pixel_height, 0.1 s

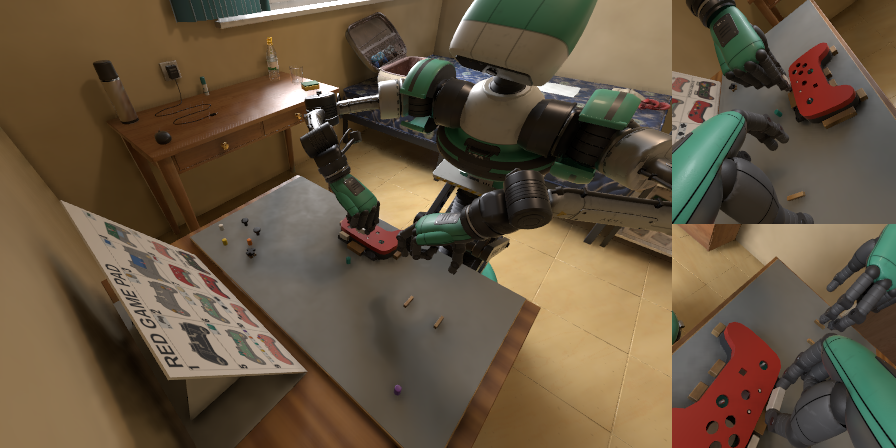R 51 479 522, 1 100 0, 77 0 -64, 12, tips 15 28 124, 16 64 126, 7 45 62, -10 42 56, -22 41 51. L 176 447 395, 0 100 0, 83 0 -55, 78, tips 15 0 124, 24 -93 125, 6 -94 125, -10 -40 66, -21 -39 60. Base. Camera 564, -1 67 74, 100 2 0

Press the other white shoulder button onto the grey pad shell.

R368236079500505501488t501510498i502488497m500500500r500500500l500500500 L428257117500500500501m500500500l500500500
